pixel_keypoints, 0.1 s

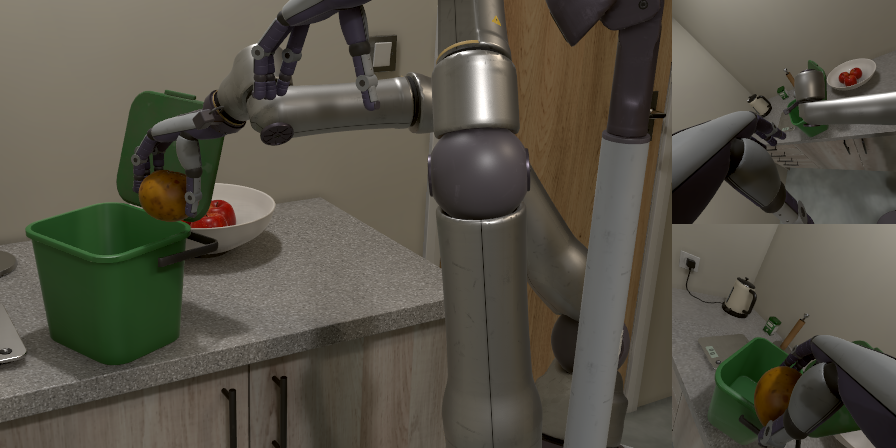R -253 -45 1374, -23 90 37, -81 -38 44, 82, tips 16 0 138, 27 97 138, 5 100 138, -16 95 134. L -16 -153 1075, -2 94 34, 88 18 -44, 106, tips 17 12 136, 28 -115 137, 5 -116 138, -18 -116 134. Camera 685, 2 -94 -34

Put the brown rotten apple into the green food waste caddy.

R337340506345469508302437503t500509501i500495500m500497500r500499500 L487147500
